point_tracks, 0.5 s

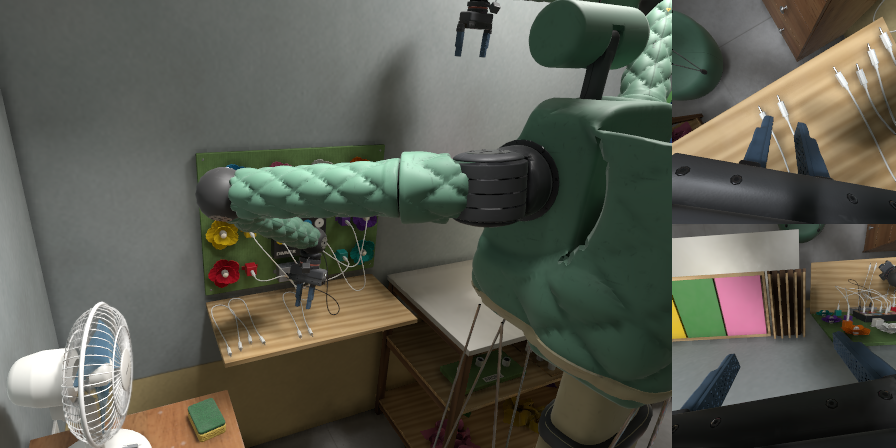R 444 -562 1473, -5 92 38, -83 17 -53, 110. L -105 257 1443, -16 98 7, -94 -17 29, 26. Base. Camera 906, 5 -92 -38
0: (476.2, 11.9, 1.427)
1: (482.8, 52.7, 1.508)
2: (456.3, 51.5, 1.439)
10: (308.1, 266.4, 1.435)
11: (295.8, 301.2, 1.450)
12: (309.0, 304.4, 1.436)
base: (0.000, 0.000, 0.000)

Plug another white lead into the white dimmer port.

0: (476.2, 12.2, 1.428)
1: (482.8, 52.9, 1.509)
2: (456.4, 51.7, 1.440)
10: (296.6, 281.9, 1.483)
11: (291.6, 319.3, 1.452)
12: (305.7, 318.3, 1.462)
